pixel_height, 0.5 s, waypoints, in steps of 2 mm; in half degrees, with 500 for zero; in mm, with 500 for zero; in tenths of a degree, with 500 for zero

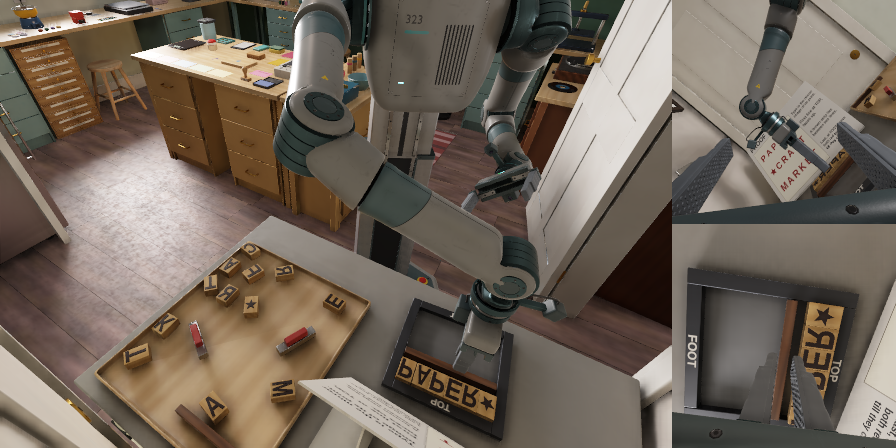R 251 627 331, 0 100 0, -43 0 -90, 18. L 353 471 608, -54 -15 -83, -67 67 32, 128. Base. Camera 1530, 1 66 75, 100 -2 0

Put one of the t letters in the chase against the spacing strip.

R454355458500500501538 L492204529500500500500 B500500500
